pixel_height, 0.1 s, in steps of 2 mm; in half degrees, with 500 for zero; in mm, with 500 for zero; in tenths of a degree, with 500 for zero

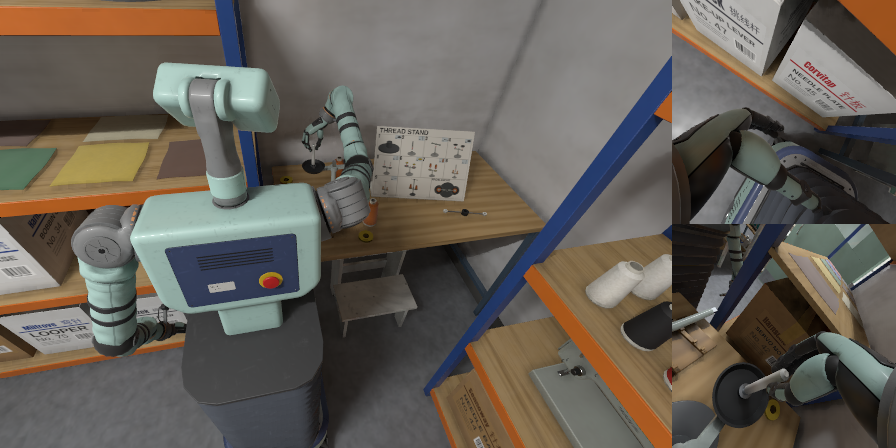R -50 634 1043, -1 100 0, -97 0 -26, 10, tips 13 28 105, 20 51 105, 5 51 105. L -471 1152 569, 87 43 25, 50 -81 -32, 81, tips 13 10 103, 18 -89 104, 3 -89 105. Base. Camera 1657, 4 70 71, 100 -6 0

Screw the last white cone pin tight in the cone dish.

R312147511500504500494t500501500i500498500m500496500 L195327252500500500500 B500500500
